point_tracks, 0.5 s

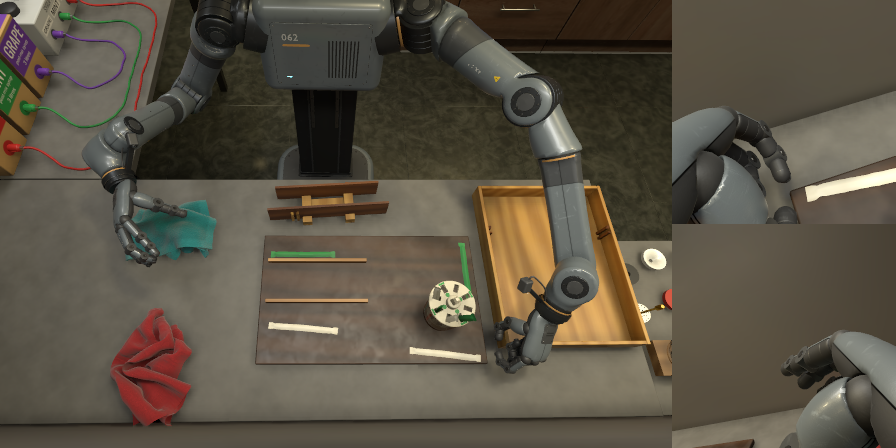R -347 18 817, 80 53 29, -23 71 -67, 96, tips 17 -13 122, 29 106 123, 6 107 125, -18 107 121. L 348 264 859, -46 32 83, -5 -94 34, 9, tips 17 -28 108, 26 -64 110, 6 -44 75, -13 -40 67. Base. Camera 945, 2 -41 -91
0: (109.7, 199.6, 0.782)
1: (179.7, 212.3, 0.856)
2: (150.5, 253.1, 0.778)
3: (0.017, -0.013, 0.122)
4: (0.029, 0.106, 0.123)
5: (0.006, 0.107, 0.125)
6: (-0.018, 0.107, 0.121)
10: (545.9, 341.0, 0.760)
11: (494.8, 338.4, 0.864)
12: (497.3, 352.5, 0.855)
13: (0.017, -0.028, 0.108)
14: (0.026, -0.064, 0.110)
15: (0.006, -0.044, 0.075)
16: (-0.013, -0.040, 0.067)
base: (0.000, 0.000, 0.000)

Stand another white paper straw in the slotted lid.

0: (109.6, 199.7, 0.782)
1: (179.6, 212.3, 0.856)
2: (150.4, 253.2, 0.778)
10: (538.5, 344.2, 0.765)
11: (488.7, 341.3, 0.870)
12: (491.1, 355.2, 0.860)
14: (0.026, -0.064, 0.109)
15: (0.006, -0.043, 0.075)
